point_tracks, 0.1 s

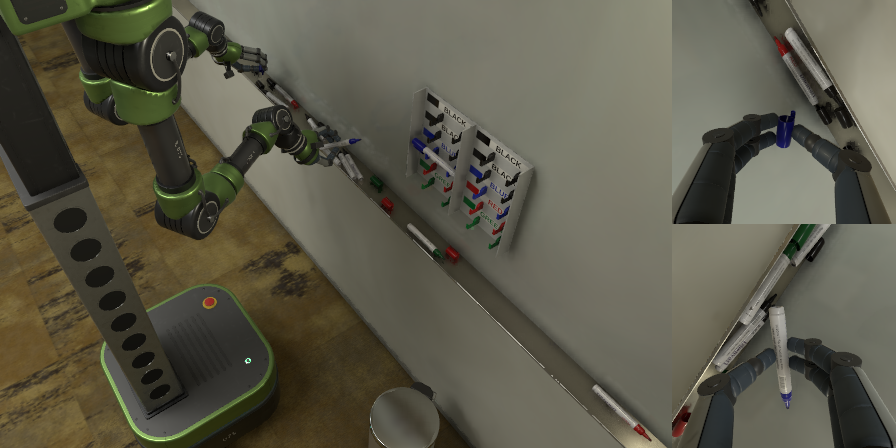R -6 -215 1617, 60 -18 78, -18 -98 -9, 11, tips 0 -17 145, 12 11 146, -12 11 146. L -230 -480 1824, 75 15 64, -66 23 72, 14, tips 0 16 144, 12 -14 146, -12 -15 146. Base. Camera 1153, -2 -66 -75
0: (304.4, 146.7, 1.524)
1: (333.7, 148.8, 1.619)
2: (331.7, 137.5, 1.616)
3: (0.000, -0.017, 0.145)
4: (0.012, 0.011, 0.146)
5: (-0.012, 0.011, 0.146)
10: (225.1, 51.9, 1.747)
11: (256.3, 67.5, 1.836)
12: (262.6, 62.8, 1.812)
13: (0.000, 0.016, 0.144)
14: (0.012, -0.014, 0.146)
15: (-0.012, -0.015, 0.146)
base: (0.000, 0.000, 0.000)

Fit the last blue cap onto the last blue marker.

0: (303.0, 149.0, 1.536)
1: (331.4, 141.0, 1.626)
2: (327.7, 134.5, 1.626)
3: (0.000, -0.010, 0.143)
4: (0.012, 0.005, 0.143)
5: (-0.012, 0.005, 0.144)
10: (232.6, 61.8, 1.704)
11: (270.2, 71.2, 1.771)
12: (272.8, 69.9, 1.754)
13: (0.000, 0.011, 0.142)
14: (0.012, -0.009, 0.145)
15: (-0.012, -0.012, 0.145)
